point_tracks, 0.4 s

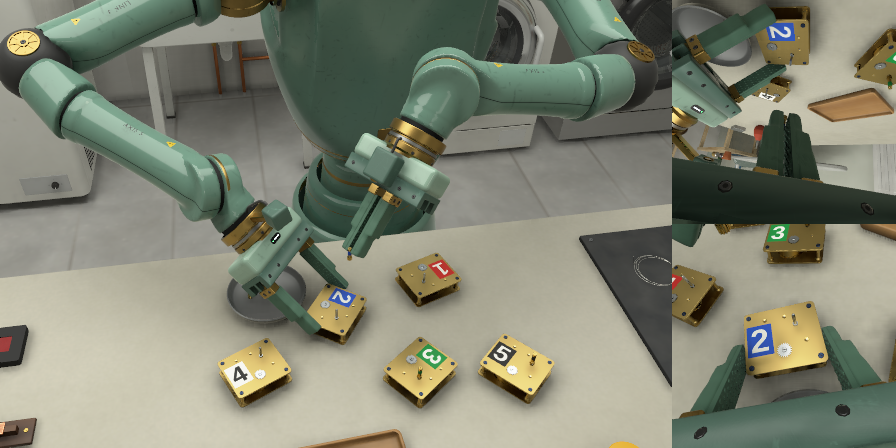R -16 102 861, 68 71 18, -45 60 -66, 69. L 25 24 792, -48 87 12, 71 46 -52, 3. Camera 1478, 0 -74 -67
0: (257.2, 236.4, 0.839)
1: (338.2, 279.1, 0.890)
2: (306.4, 326.2, 0.831)
10: (406.3, 154.3, 0.778)
11: (363.7, 248.2, 0.786)
12: (349.2, 238.7, 0.798)

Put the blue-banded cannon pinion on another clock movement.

0: (257.3, 236.1, 0.838)
1: (336.5, 281.4, 0.887)
2: (308.2, 323.3, 0.834)
10: (403.9, 161.4, 0.782)
11: (360.4, 254.1, 0.790)
12: (348.2, 245.9, 0.801)
